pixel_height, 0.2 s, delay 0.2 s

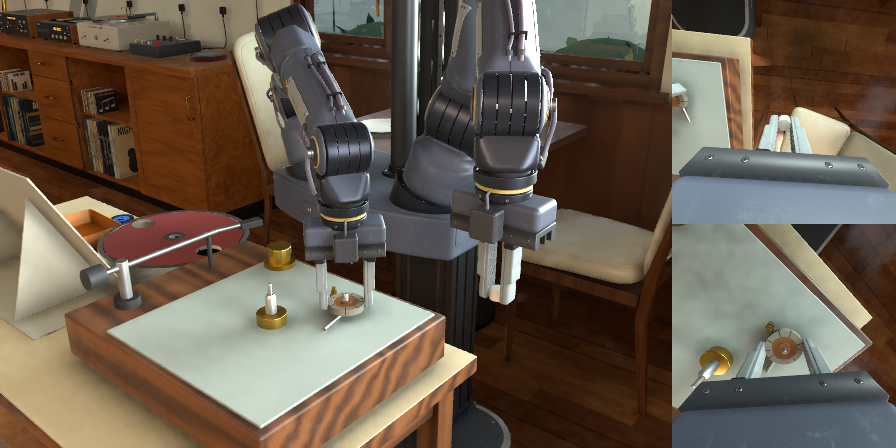R 2 484 911, 0 100 1, 100 0 5, 53. L 183 396 760, 0 100 0, 74 0 -67, 17. Base. Camera 593, -1 37 93, 100 3 0

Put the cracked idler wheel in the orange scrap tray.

R344288124500500500489 L496288197500500500483
